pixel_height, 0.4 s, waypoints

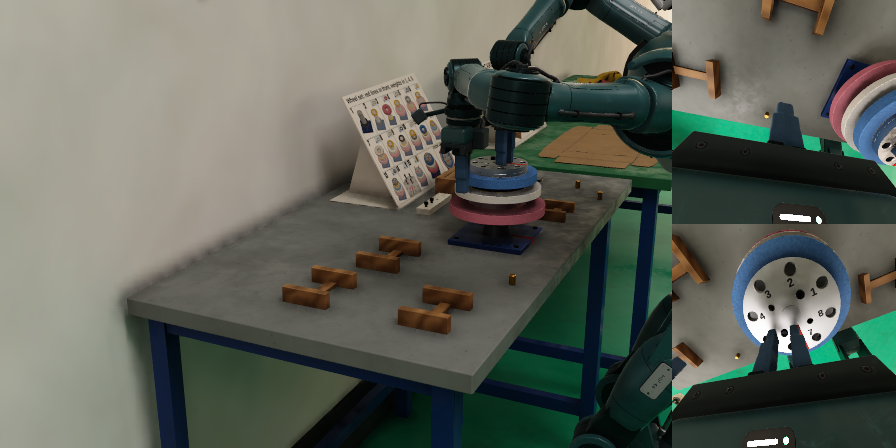R 337 435 1729, -1 100 0, 65 1 76, 17. L 228 448 1570, 0 100 -1, 48 1 88, 0. Base. Camera 620, -1 31 95, 100 3 0

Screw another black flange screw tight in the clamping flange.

R504157184501397500500 L461185172500500500501 B500500500
